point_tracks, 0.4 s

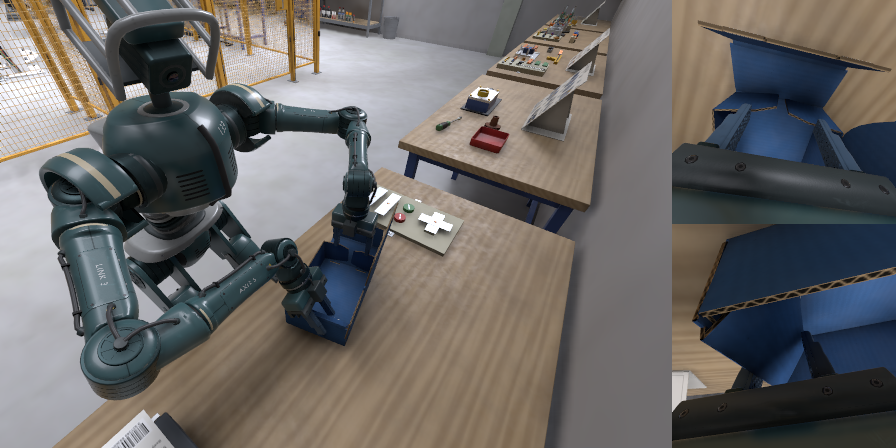R -26 226 720, 44 79 42, 37 -59 72, 44. L 45 61 851, -3 74 67, 92 28 -27, 80. Base. Camera 697, 5 -74 -67
0: (299.0, 282.7, 0.670)
1: (318.4, 330.2, 0.697)
2: (329.2, 308.3, 0.743)
10: (354.3, 211.9, 0.771)
11: (368.1, 250.3, 0.838)
12: (334.6, 239.6, 0.864)
base: (0.000, 0.000, 0.000)

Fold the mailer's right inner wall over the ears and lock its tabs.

0: (298.0, 289.3, 0.672)
1: (318.8, 333.1, 0.706)
2: (326.4, 317.4, 0.739)
10: (354.9, 214.4, 0.777)
11: (367.8, 252.3, 0.845)
12: (334.6, 241.1, 0.871)
